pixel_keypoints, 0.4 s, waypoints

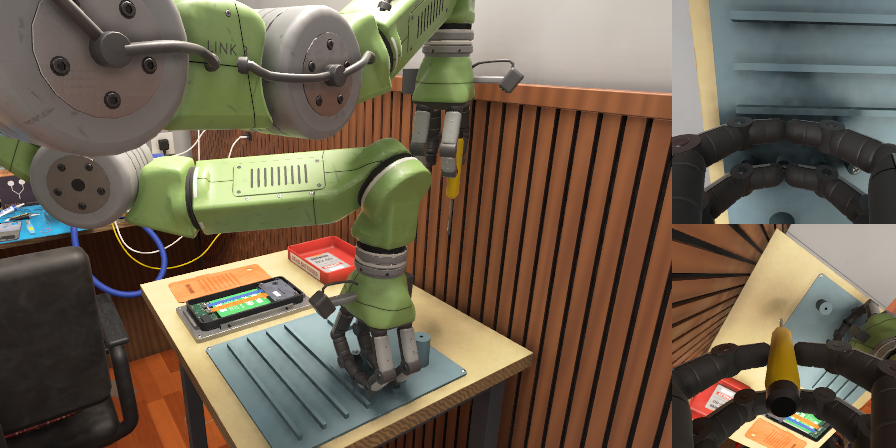R 135 -64 646, 0 94 33, -38 31 -87, 11, tips 19 -14 130, 18 13 131, -18 6 130, -18 -6 130. L 42 194 610, -5 95 30, -54 -28 79, 0, tips 18 7 130, 18 -6 130, -18 -7 131, -18 8 131. Base. Camera 1218, 0 -94 -34

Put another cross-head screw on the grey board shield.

R607285500602424493600429508t499508496i507486492m500489492r500511493 L540590496t500499499i500501499m500502498r500497498 B500500500
